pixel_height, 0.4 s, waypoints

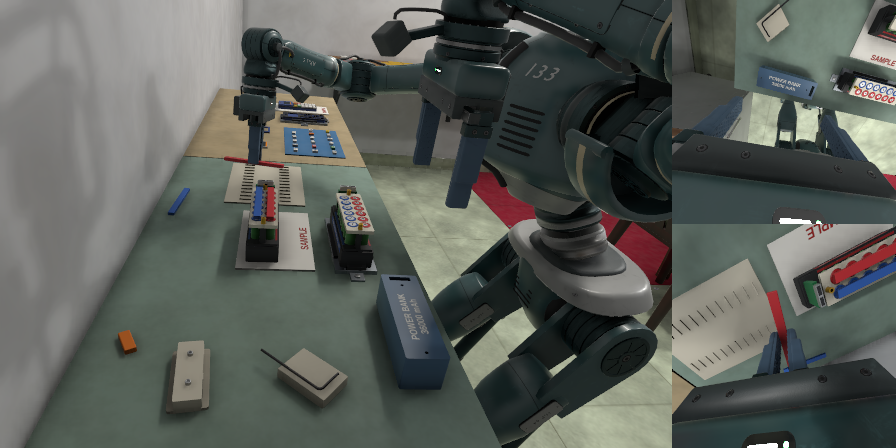R -129 312 862, -2 99 -16, -9 -16 -98, 11. L 132 166 466, 0 100 0, -12 0 99, 110. Base. Camera 417, 5 46 89, 99 -11 0

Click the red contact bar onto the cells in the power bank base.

R293165116499419500489 L438172251
